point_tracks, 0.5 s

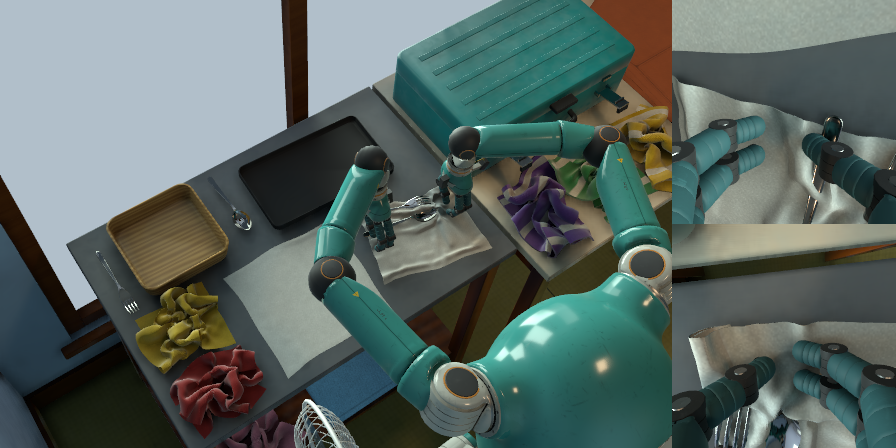R 274 -48 1996, -2 54 84, 52 72 -45, 12, tips 0 -15 145, 12 14 146, -12 14 146. L 97 33 1935, 9 70 71, -43 -61 66, 26, tips 0 21 145, 12 -21 147, -12 -21 147. Base. Camera 2466, 2 -52 -85
0: (456.4, 173.2, 1.895)
1: (445.3, 198.1, 2.003)
2: (453.1, 207.6, 1.988)
3: (0.000, -0.015, 0.145)
4: (0.012, 0.014, 0.146)
5: (-0.012, 0.014, 0.146)
10: (373.8, 200.1, 1.850)
11: (372.2, 231.1, 1.950)
12: (381.3, 243.4, 1.920)
13: (0.000, 0.021, 0.145)
14: (0.012, -0.021, 0.147)
15: (-0.012, -0.021, 0.147)
base: (0.000, 0.000, 0.000)

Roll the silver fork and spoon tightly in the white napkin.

0: (455.7, 174.3, 1.900)
1: (444.2, 198.4, 2.009)
2: (453.6, 209.8, 1.992)
3: (0.000, -0.021, 0.148)
4: (0.012, 0.014, 0.147)
10: (368.9, 202.2, 1.852)
11: (367.1, 232.7, 1.953)
12: (377.0, 246.0, 1.921)
13: (0.000, 0.025, 0.146)
